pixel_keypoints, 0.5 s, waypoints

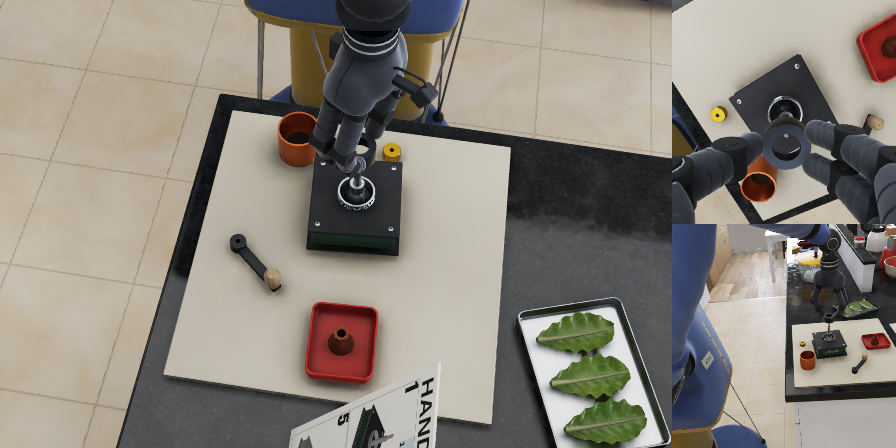R 31 -102 1156, -3 51 86, -62 66 -42, 32, tips 0 -28 177, 15 26 178, -15 27 178. Camera 1122, 2 -51 -86

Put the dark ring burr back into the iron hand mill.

R526323544530396537512425543t500507498i500495499m500494499
